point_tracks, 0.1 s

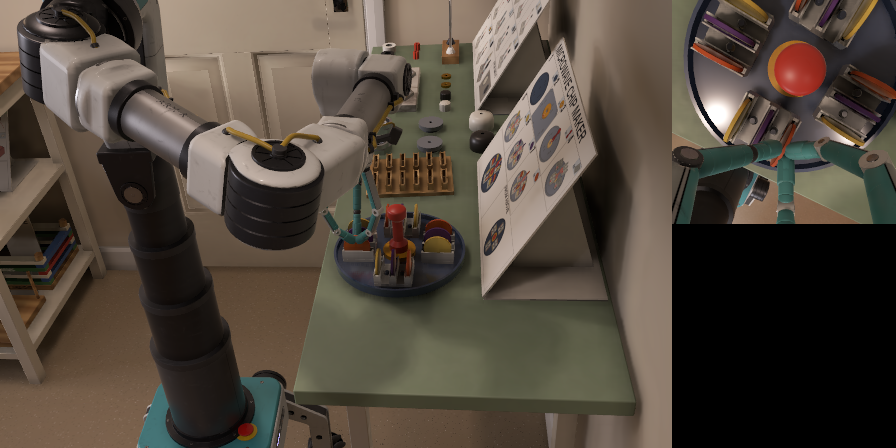R 34 19 1295, 9 81 58, -17 59 -79, 2, tips 0 -8 200, 5 5 199, -5 5 199. Base. Camera 1680, -9 -82 -57
0: (349.1, 174.0, 1.225)
1: (355.9, 230.4, 1.304)
2: (354.0, 238.3, 1.286)
3: (0.000, -0.008, 0.200)
4: (0.005, 0.005, 0.199)
5: (-0.005, 0.005, 0.199)
base: (0.000, 0.000, 0.000)

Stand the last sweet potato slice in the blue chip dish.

0: (349.2, 174.6, 1.225)
1: (356.1, 230.5, 1.305)
2: (354.0, 239.3, 1.286)
3: (0.000, -0.010, 0.200)
4: (0.006, 0.006, 0.200)
5: (-0.006, 0.006, 0.200)
